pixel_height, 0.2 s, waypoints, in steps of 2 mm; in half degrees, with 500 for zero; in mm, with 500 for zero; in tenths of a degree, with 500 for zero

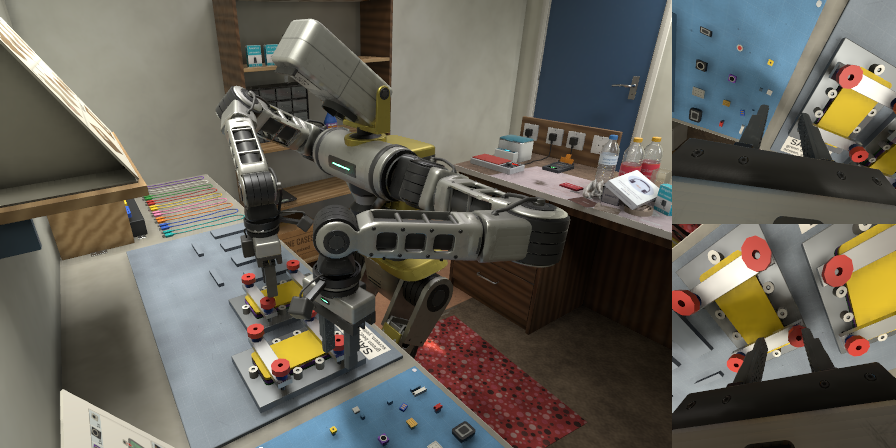R -153 472 748, 1 100 1, 30 0 -96, 47. L -10 459 524, 0 100 -1, -67 0 74, 41. Base. Camera 1425, -1 42 91, 100 3 0

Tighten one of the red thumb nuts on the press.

R266291472499485501500 L339350483 B500500500
